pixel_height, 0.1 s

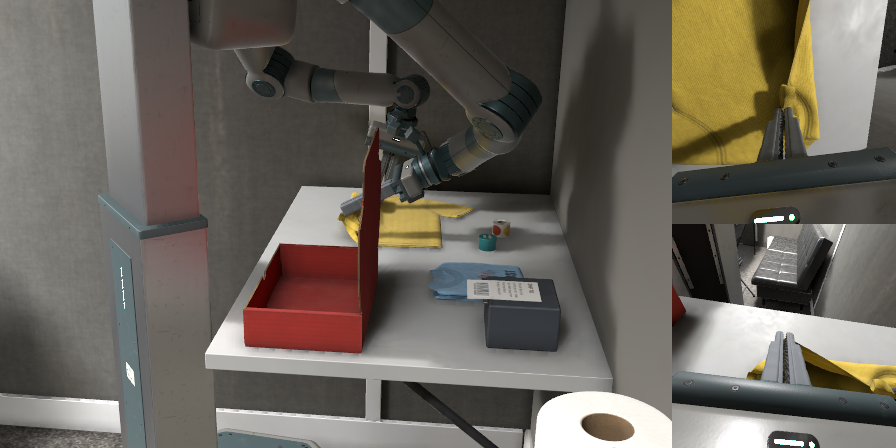R 24 569 1729, -88 47 11, 12 0 99, 4. L 98 602 1917, -26 96 11, -96 -27 12, 4. Base. Camera 634, 0 33 94, 100 0 0

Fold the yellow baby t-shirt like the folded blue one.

R347207065500500500502 L378195032500500500502 B500500500
